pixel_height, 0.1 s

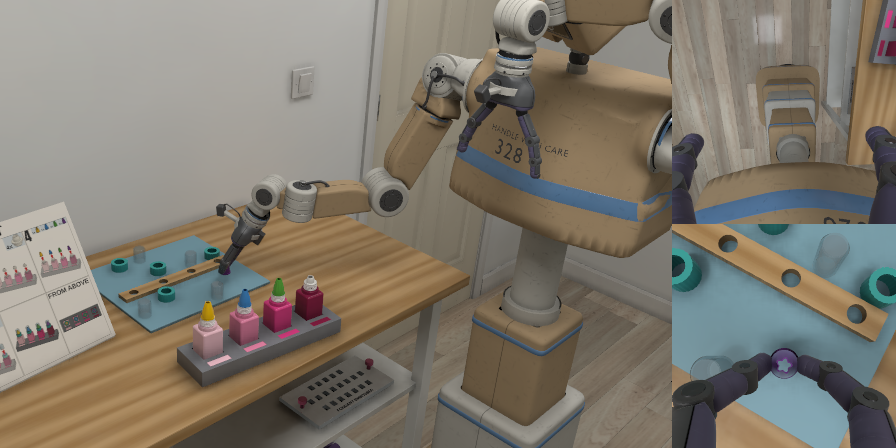R -198 916 1624, -43 89 13, 30 0 96, 17, tips 0 -17 146, 0 17 146. L 311 464 1257, 0 100 0, -71 0 70, 126, tips 0 75 146, 0 -74 147. Base. Camera 973, 3 44 90, 100 -7 0

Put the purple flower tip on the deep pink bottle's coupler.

R240265080500478500485t500508497i500487495 L497156509500500500500 B500500500
